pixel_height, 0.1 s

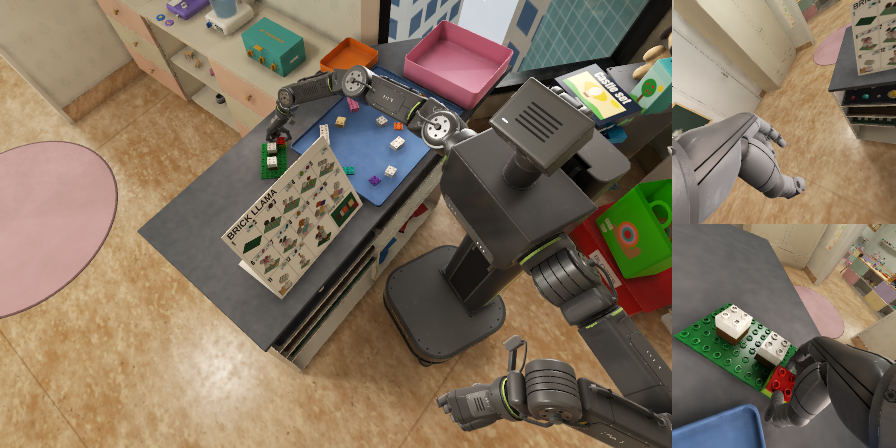R -269 1133 914, 17 97 -17, -98 17 -6, 17, tips 14 18 90, 14 58 90, 5 38 54, -8 35 49, -18 34 44. L 181 796 26, 0 100 1, 98 0 21, 30, tips 13 -10 104, 12 -69 105, 5 -37 63, -8 -34 55, -17 -32 50. Base. Camera 1157, -5 89 45, 100 6 0

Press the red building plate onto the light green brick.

R280140029509500509503t500497500i500503500m500500500r500500500l500500500 L456399361500500500501t499500501i500500500m500500500r500500499l500500500 B500500500
